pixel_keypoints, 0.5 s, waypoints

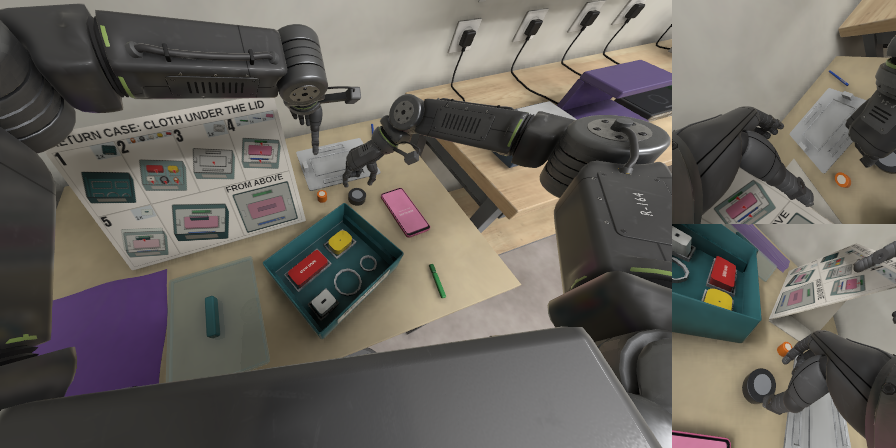R 58 -108 621, 0 55 84, -99 10 -7, 32, tips 13 9 104, 12 70 106, 6 36 62, -9 34 55, -19 34 49. L -49 -194 517, 0 54 84, 12 83 -54, 81, tips 13 10 103, 18 -89 104, 3 -90 105, -11 -90 102, -24 -88 86. Base. Camera 1348, 0 -54 -84

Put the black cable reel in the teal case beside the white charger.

R524405567532452558509456558t500491500i500509500m500500500r500500500l500500499 L472278500 B500500500
